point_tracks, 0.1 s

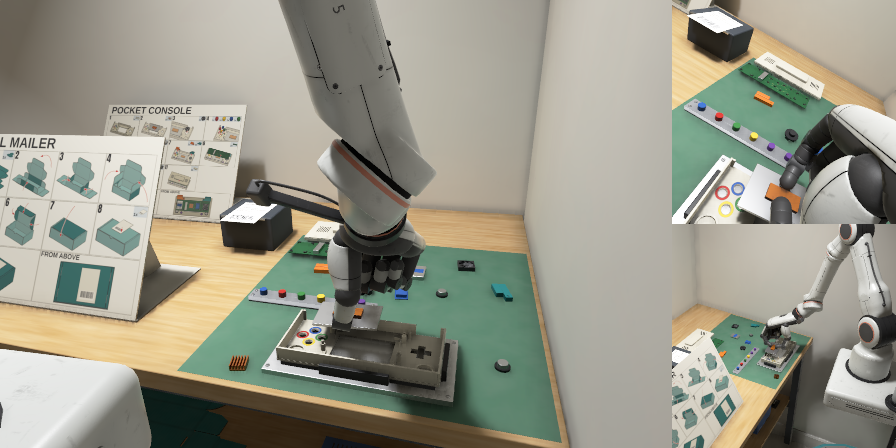R 16 123 637, -12 89 43, 25 -39 89, 3, tips 25 49 155, 26 82 157, 9 64 89, -14 60 80, -31 59 73. Base. Camera 1199, -4 -93 -36
0: (359.7, 235.7, 0.585)
1: (345.0, 317.4, 0.627)
2: (348.7, 308.1, 0.647)
3: (0.025, 0.049, 0.155)
4: (0.026, 0.082, 0.157)
5: (0.009, 0.064, 0.089)
6: (-0.014, 0.060, 0.080)
7: (-0.031, 0.059, 0.073)
base: (0.000, 0.000, 0.000)

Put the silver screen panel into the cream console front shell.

0: (373.9, 250.2, 0.563)
1: (358.3, 333.7, 0.605)
2: (361.8, 324.9, 0.623)
3: (0.026, 0.058, 0.151)
4: (0.027, 0.074, 0.153)
5: (0.009, 0.064, 0.090)
6: (-0.014, 0.061, 0.079)
7: (-0.030, 0.059, 0.073)
